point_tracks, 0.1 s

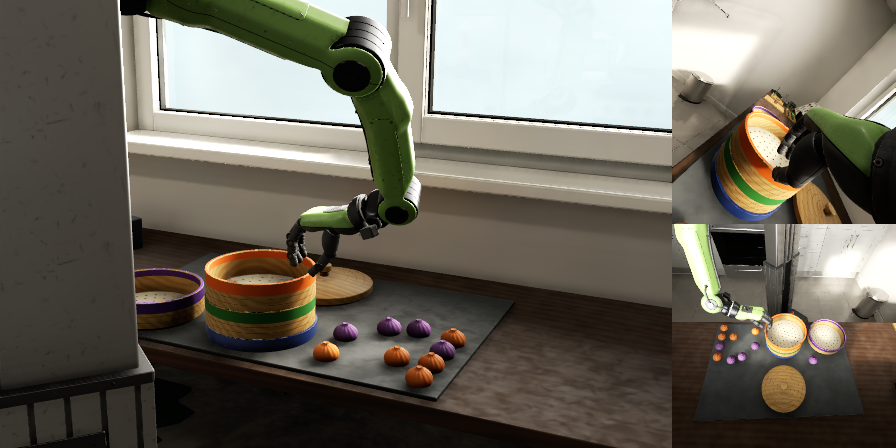R -54 69 1624, -33 81 49, -83 -49 26, 20, tips 15 29 124, 21 64 125, 4 65 126, -12 65 122. Camera 668, 1 -96 -28
0: (326.0, 206.5, 1.565)
1: (313.5, 268.5, 1.619)
2: (294.4, 256.9, 1.630)
3: (0.015, 0.029, 0.124)
4: (0.021, 0.064, 0.125)
5: (0.004, 0.065, 0.126)
6: (-0.012, 0.065, 0.122)

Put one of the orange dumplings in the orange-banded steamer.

0: (327.5, 201.2, 1.565)
1: (313.6, 263.5, 1.617)
2: (294.3, 251.9, 1.626)
